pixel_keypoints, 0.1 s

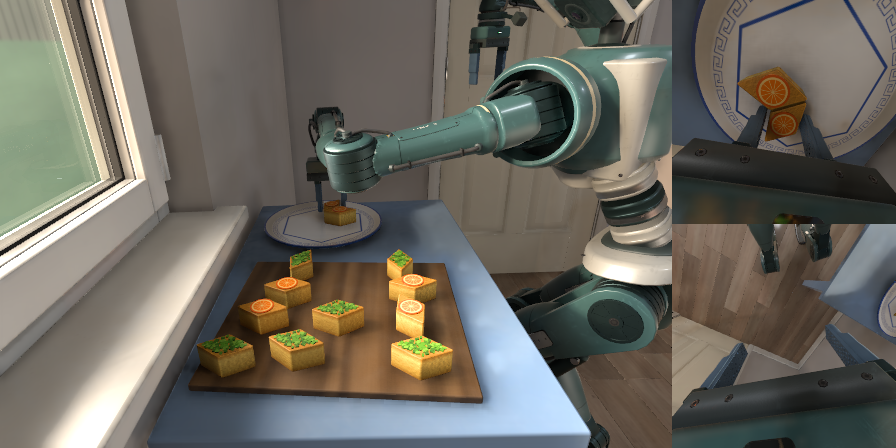R 394 -383 1075, 5 92 40, -76 29 -58, 110. L -10 -44 1021, 4 92 40, -100 3 3, 46. Base. Camera 1163, -5 -92 -40

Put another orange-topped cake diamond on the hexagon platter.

L492385488481458489508456488 B500500500
